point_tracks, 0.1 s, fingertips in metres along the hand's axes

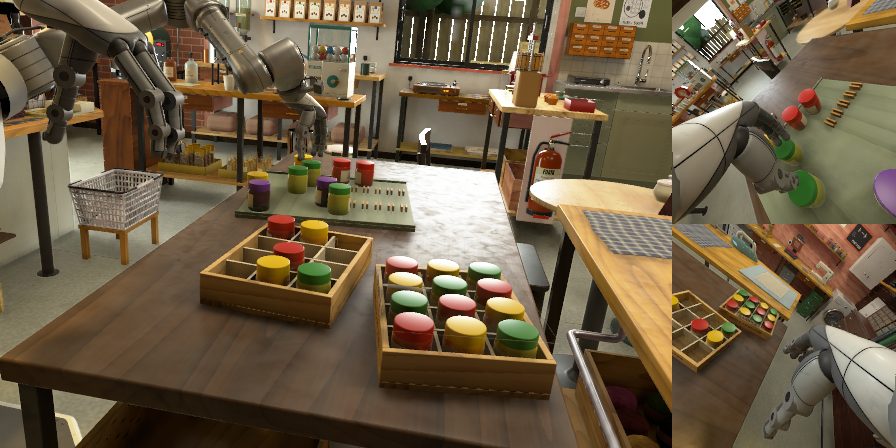R -219 -87 565, -7 95 32, 98 13 -17, 104, tips 9 -10 133, 25 112 135, 6 113 135, -11 113 131. L -60 -166 1330, -7 95 32, -46 25 -85, 52, tips 13 -17 134, 26 -85 136, 7 -85 136, -11 -43 71. Base. Camera 365, 6 -95 -32
0: (104.9, 4.7, 0.527)
1: (56.4, 128.5, 0.575)
2: (170.8, 141.0, 0.554)
3 thumb: (0.009, -0.010, 0.133)
4 index: (0.025, 0.112, 0.135)
5 middle: (0.006, 0.113, 0.135)
6 ring: (-0.011, 0.113, 0.131)
10: (312.0, 98.8, 1.292)
11: (301.2, 153.6, 1.300)
12: (316.5, 149.1, 1.361)
13 thumb: (0.013, -0.017, 0.134)
14 index: (0.026, -0.085, 0.136)
15 middle: (0.007, -0.085, 0.136)
16 ring: (-0.011, -0.043, 0.071)
base: (0.000, 0.000, 0.000)

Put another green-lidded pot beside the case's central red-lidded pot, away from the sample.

0: (105.6, 5.1, 0.527)
1: (57.0, 128.8, 0.576)
2: (171.3, 141.2, 0.555)
10: (313.4, 97.8, 1.325)
11: (302.7, 151.2, 1.332)
12: (318.5, 147.0, 1.392)
